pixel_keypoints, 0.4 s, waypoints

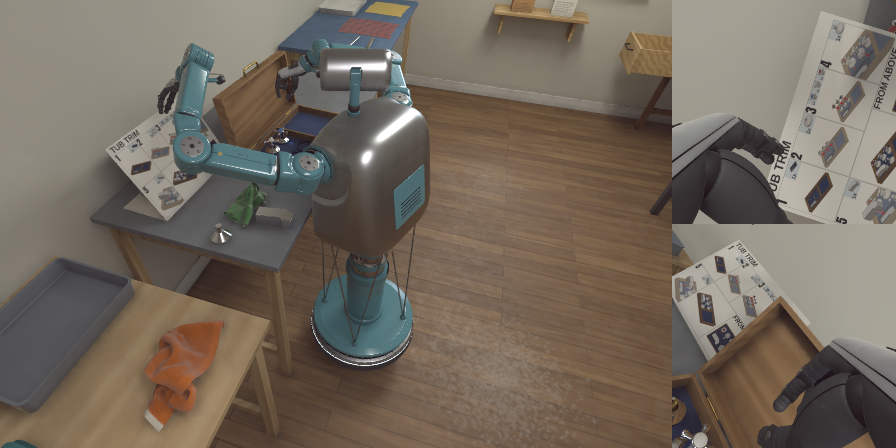R -204 -503 1601, -27 71 65, -96 -13 -26, 8, tips 15 30 124, 16 63 126, 6 43 74. L -502 -338 1279, -25 87 43, 77 45 -46, 96, tips 15 12 123, 21 -106 124, 4 -106 125. Base. Camera 1824, 1 -72 -69

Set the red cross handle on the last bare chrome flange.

R453264500450308499446306501t500500500i499500499m500500499 L343280499351347500329329500 B537446381
